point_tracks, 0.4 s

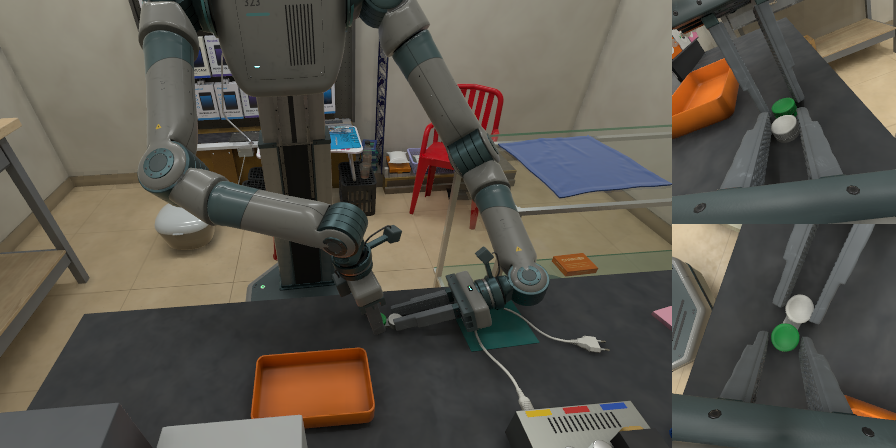R 79 196 755, 26 72 64, 29 57 -77, 36. L 130 192 756, -95 29 15, 1 -42 91, 31. Base. Camera 630, -3 -80 -60
0: (360.2, 282.1, 0.678)
1: (368.2, 307.9, 0.776)
2: (378.3, 329.0, 0.733)
10: (455.6, 300.9, 0.738)
11: (396.2, 308.1, 0.779)
12: (399.7, 324.1, 0.733)
base: (0.000, 0.000, 0.000)

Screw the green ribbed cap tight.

0: (368.7, 290.0, 0.661)
1: (363.6, 313.4, 0.764)
2: (387.0, 326.7, 0.736)
10: (455.6, 300.9, 0.738)
11: (396.5, 309.6, 0.775)
12: (399.4, 322.6, 0.738)
